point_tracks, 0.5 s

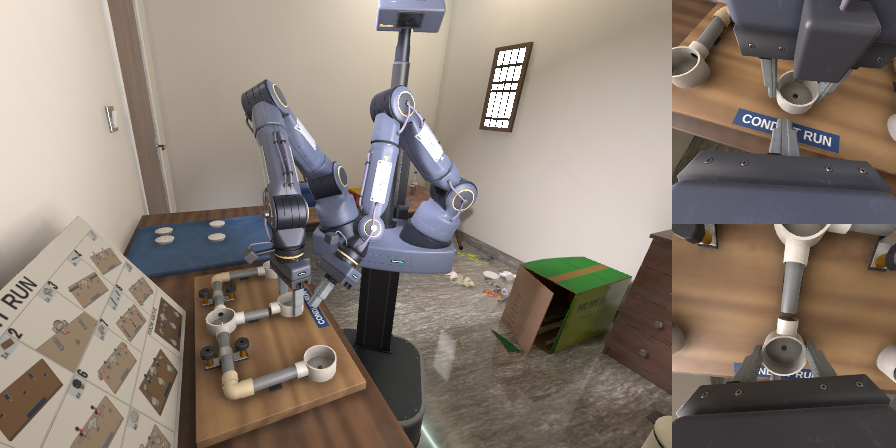R -107 184 708, -4 93 37, -58 -32 75, 60. L -52 188 731, -60 79 -11, -57 -33 75, 0. Base. Camera 478, 4 -93 -36
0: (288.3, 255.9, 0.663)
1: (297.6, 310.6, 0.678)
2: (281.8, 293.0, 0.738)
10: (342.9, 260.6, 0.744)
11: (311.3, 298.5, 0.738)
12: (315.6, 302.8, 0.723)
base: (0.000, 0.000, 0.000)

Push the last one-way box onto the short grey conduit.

0: (277.7, 260.2, 0.657)
1: (286.3, 314.2, 0.675)
2: (273.0, 298.4, 0.727)
10: (344.3, 265.4, 0.751)
11: (315.0, 304.2, 0.749)
12: (319.4, 308.6, 0.734)
